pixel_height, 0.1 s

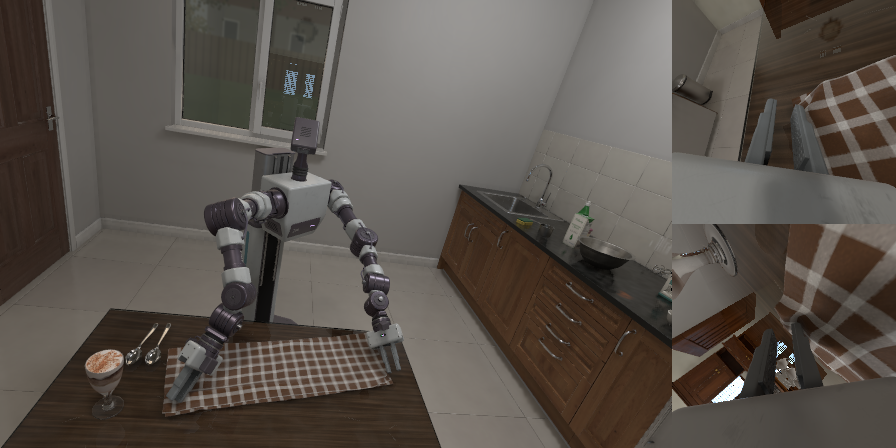R -264 812 664, -36 66 -65, 45 74 50, 20. L 332 809 862, 29 50 -81, -84 55 5, 20. Camera 832, 7 38 92, 98 -18 0

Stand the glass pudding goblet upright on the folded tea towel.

R172397031500500500500 L394369033500500500500
